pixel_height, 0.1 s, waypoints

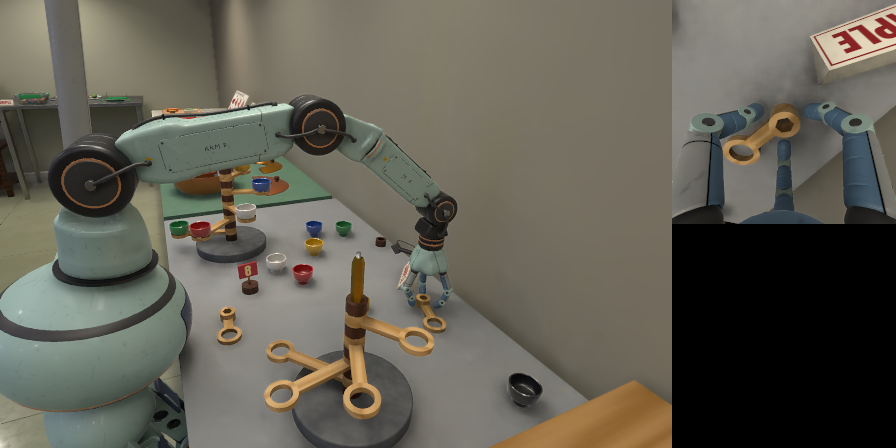R 236 575 848, 0 100 1, 91 0 41, 53, tips 0 -34 146, 30 18 147, -30 18 146. Base. Camera 595, 1 40 92, 100 -2 0

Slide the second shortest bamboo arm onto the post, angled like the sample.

R423297021500500500501t500500500i500500500m500500500 B500500500
